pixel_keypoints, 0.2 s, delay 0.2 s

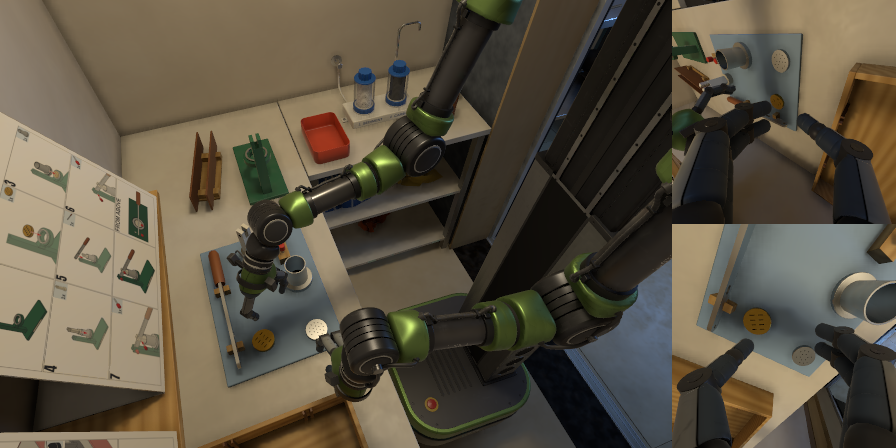R -161 179 949, 3 59 81, 54 -69 48, 68, tips 0 -43 146, 12 42 146, -12 42 146. L -14 263 799, -34 11 94, 19 98 -4, 28, tips 0 23 145, 12 -22 147, -12 -22 147. Base. Camera 993, -2 -60 -80

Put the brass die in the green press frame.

R421575501417637498443589502t500500500i500500500m500500500 L513720500494719500488679501t500500500i500500500m500500500 B510507525
